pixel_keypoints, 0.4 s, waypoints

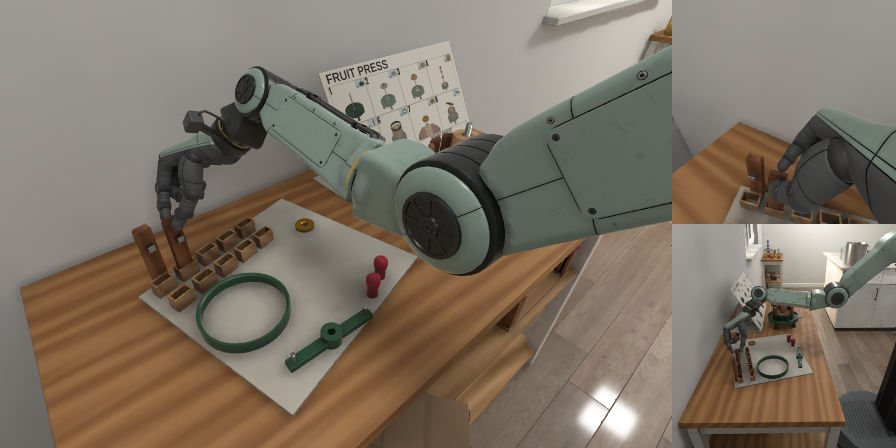R -275 -13 638, -31 92 23, -76 -38 52, 5, tips 20 39 149, 21 74 150, 7 53 90, -13 48 80. Base. Camera 518, -1 -79 -61

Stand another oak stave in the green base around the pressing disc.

R353387504341493506334486502t500506500i501494500m500500500r500500499 B500500500
